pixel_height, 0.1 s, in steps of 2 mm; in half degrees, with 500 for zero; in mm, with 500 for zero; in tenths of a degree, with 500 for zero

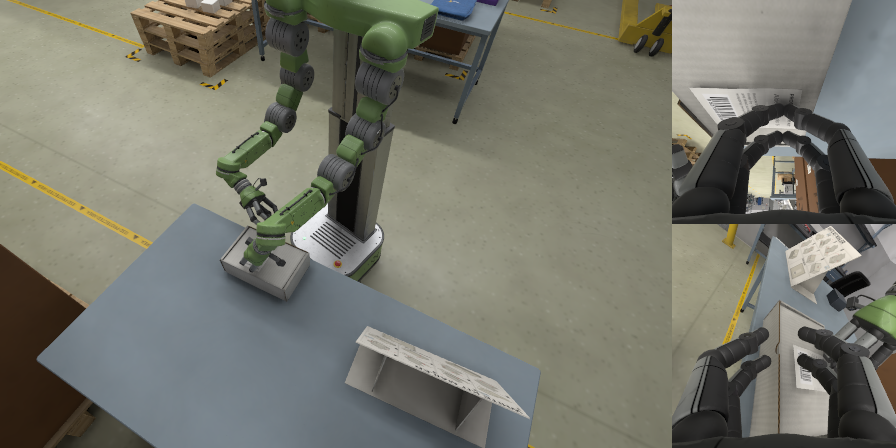R -202 1027 759, 64 40 -66, -36 -60 -71, 32, tips 19 -24 146, 18 24 146, -18 24 147, -18 -24 146. L -258 1051 618, -39 90 19, -44 0 -90, 0, tips 18 6 145, 18 -6 146, -18 -8 145, -18 5 145. Base. Camera 1959, 2 80 59, 100 -2 0

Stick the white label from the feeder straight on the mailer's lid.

R266219467517499492499t500500500i500500500m500501500r500500500 L251259455499500495512t500509501i500493501m500494501r500509501 B500500500
